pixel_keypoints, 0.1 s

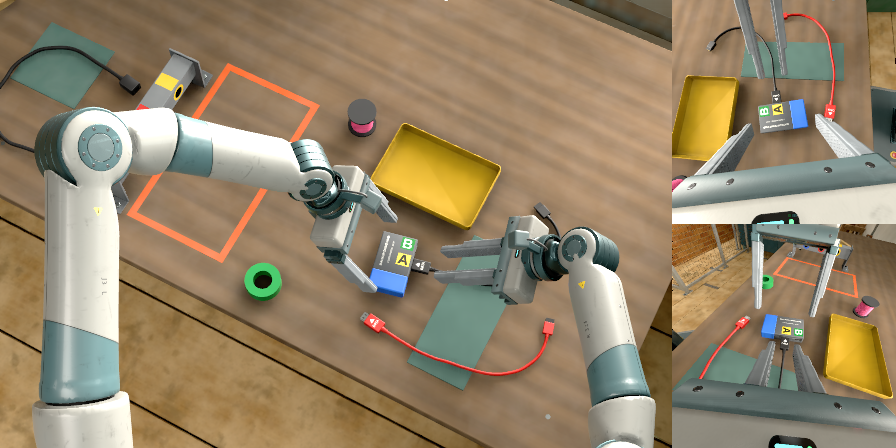R 179 65 1799, -72 8 69, 27 -88 38, 34. L 68 44 1809, 43 47 77, -28 88 -38, 115. Camera 1734, -3 -40 -92

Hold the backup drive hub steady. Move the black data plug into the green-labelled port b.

R658554512593584511602536512 L515494509534603509556489509
